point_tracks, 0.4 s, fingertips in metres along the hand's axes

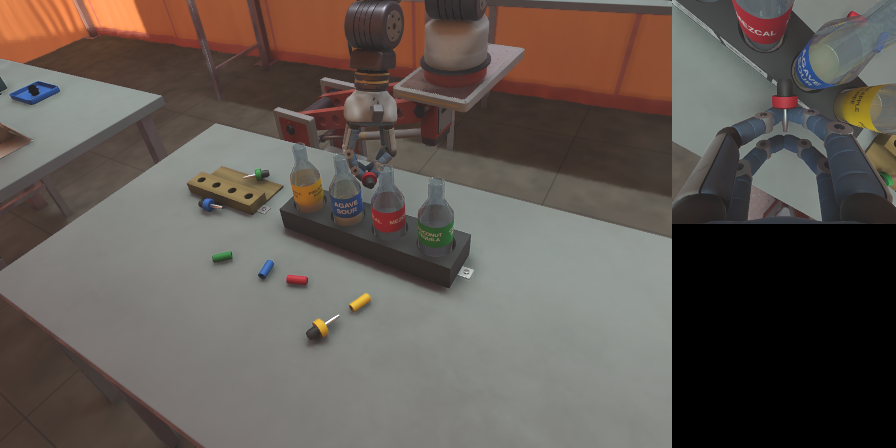R 59 -101 862, -2 91 41, -99 3 -10, 1, tips 19 -7 146, 18 10 147, -18 4 145, -18 -5 145. Base. Camera 582, -13 -74 -66
0: (369.4, 104.9, 0.812)
1: (371.7, 169.6, 0.863)
2: (360.8, 169.7, 0.861)
3 thumb: (0.019, -0.007, 0.146)
4 index: (0.018, 0.010, 0.147)
5 middle: (-0.018, 0.004, 0.145)
6 ring: (-0.018, -0.005, 0.145)
base: (0.000, 0.000, 0.000)

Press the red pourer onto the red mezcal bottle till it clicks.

0: (375.1, 96.5, 0.802)
1: (371.9, 164.1, 0.843)
2: (362.0, 163.8, 0.836)
3 thumb: (0.019, 0.024, 0.125)
4 index: (0.018, -0.034, 0.114)
5 middle: (-0.018, -0.034, 0.115)
6 ring: (-0.018, 0.033, 0.115)
